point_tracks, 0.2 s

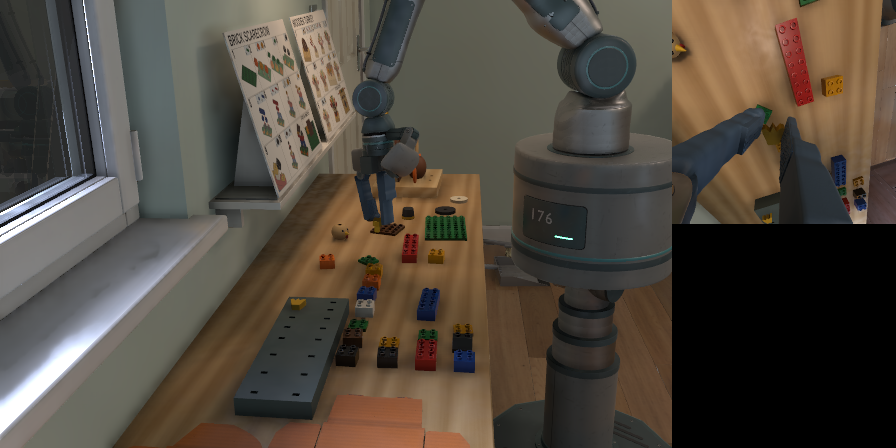R 103 -12 1536, 11 98 18, 73 5 -69, 26. Base. Camera 569, -4 -95 -31
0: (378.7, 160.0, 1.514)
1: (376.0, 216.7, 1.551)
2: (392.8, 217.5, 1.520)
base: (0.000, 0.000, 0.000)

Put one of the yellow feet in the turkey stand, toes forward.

0: (388.2, 154.3, 1.565)
1: (385.9, 208.9, 1.604)
2: (398.7, 210.5, 1.572)
